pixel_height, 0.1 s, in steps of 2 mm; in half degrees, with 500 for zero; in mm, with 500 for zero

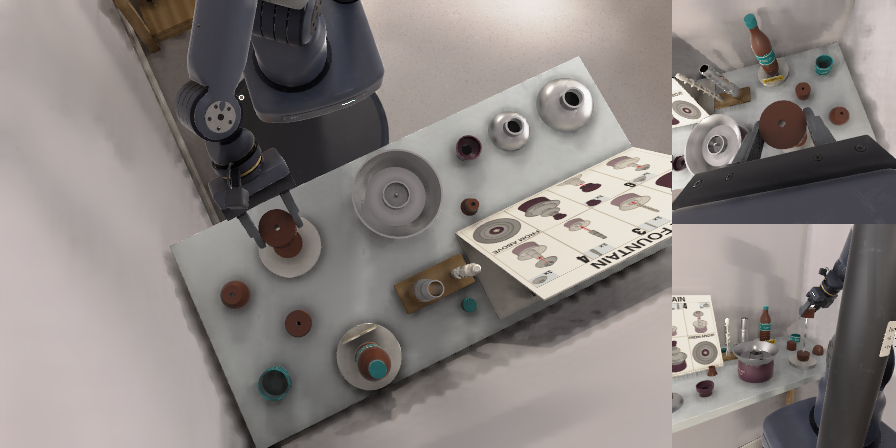R -88 778 114, 33 74 -58, -87 -1 -50, 56. Camera 1871, 0 99 15, 100 0 0

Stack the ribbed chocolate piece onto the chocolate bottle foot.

R277229541500500500490
